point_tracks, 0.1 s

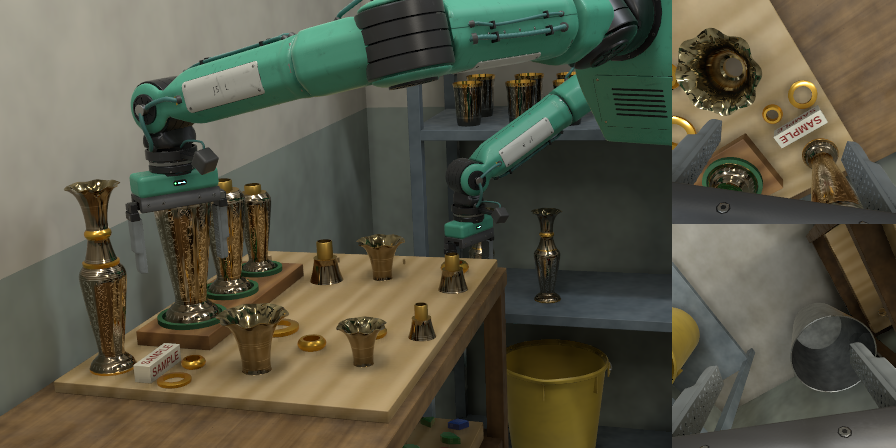R 279 107 2208, 6 97 24, -67 21 -71, 110. L -211 44 1460, 7 97 24, -89 17 -42, 104. Base. Camera 1394, -6 -97 -24
0: (467.8, 218.4, 2.180)
1: (487.3, 266.9, 2.254)
2: (450.8, 282.5, 2.162)
10: (172.2, 169.2, 1.431)
11: (137.6, 263.4, 1.433)
12: (223.8, 247.0, 1.486)
base: (0.000, 0.000, 0.000)

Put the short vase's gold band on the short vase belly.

0: (467.7, 218.4, 2.180)
1: (487.3, 266.9, 2.254)
2: (450.8, 282.5, 2.162)
10: (164.5, 190.0, 1.431)
11: (132.8, 285.8, 1.425)
12: (213.3, 265.4, 1.495)
